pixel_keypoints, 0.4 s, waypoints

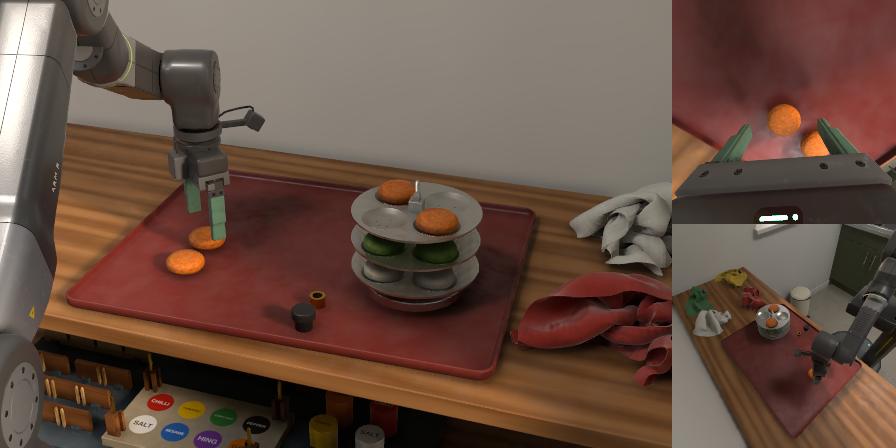R -199 -10 1404, 1 89 47, 46 41 -79, 94. Base. Camera 702, -1 -88 -47

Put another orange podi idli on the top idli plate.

R365406508362497499380529519 B500500500
